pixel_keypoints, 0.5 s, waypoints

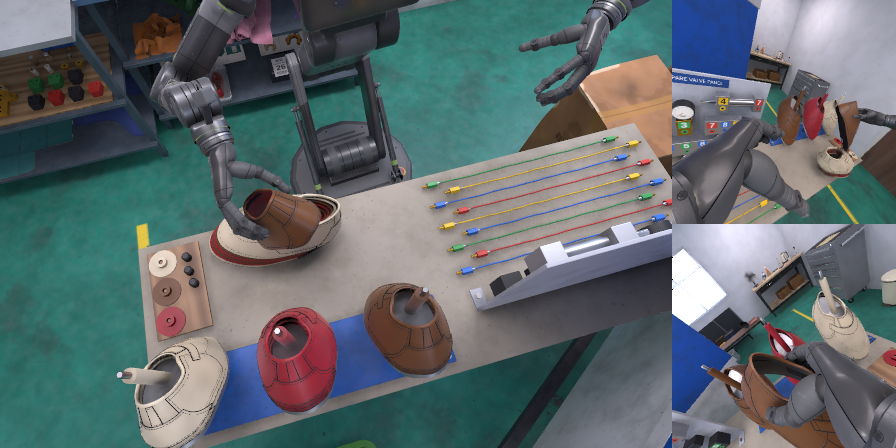R -108 -28 702, 87 45 22, -41 89 -21, 68, tips 15 9 125, 21 90 126, 4 94 126, -12 98 123, -28 97 106. L 376 -294 776, -83 30 47, -7 -89 45, 96, tips 16 12 123, 21 -102 125, 3 -106 126, -13 -107 122, -27 -102 104. Base. Camera 993, -2 -38 -92

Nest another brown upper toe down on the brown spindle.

R438427372515480350483533383t502520498i500484499m500493499r500500500l500502499 L767220501687237501704303501t500499500i500497499m500500500r500501500l499497498 B500500500
